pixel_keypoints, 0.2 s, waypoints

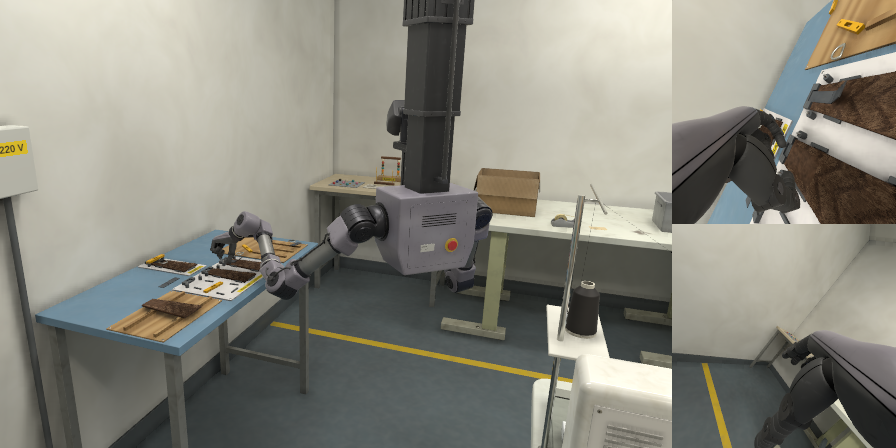R 374 -6 2341, -18 72 67, -31 -69 66, 96, tips 15 -12 123, 26 105 124, 5 106 125, -16 106 122, -40 102 103. L -457 150 2048, -30 95 11, 70 30 -65, 20, tips 16 -22 108, 23 -71 109, 5 -43 75, -11 -40 66, -27 -37 60. Base. Camera 773, 1 -96 -28

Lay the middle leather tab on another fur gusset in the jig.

R588467500586510500575484500t500500500 L395512505390557500382552501t500500500i500500500m500500500r500500500l500500500 B500500500
